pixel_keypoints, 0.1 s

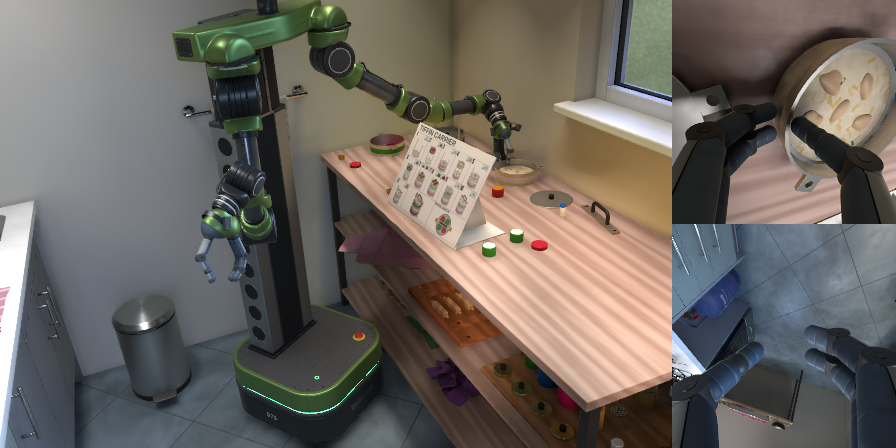R -261 118 1468, 6 100 -5, 83 -2 56, 36, tips 0 -27 145, 12 26 147, -12 26 147. L 639 -238 2398, 17 97 17, 24 12 -96, 12, tips 0 15 146, 12 -15 147, -12 -13 147. Base. Camera 1762, -9 -89 -45

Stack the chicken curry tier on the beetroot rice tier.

R384498500374576499399574501t500500500i500500500m500500500 L663357500668405502666404498t500494500i500506500m500506500 B500500500
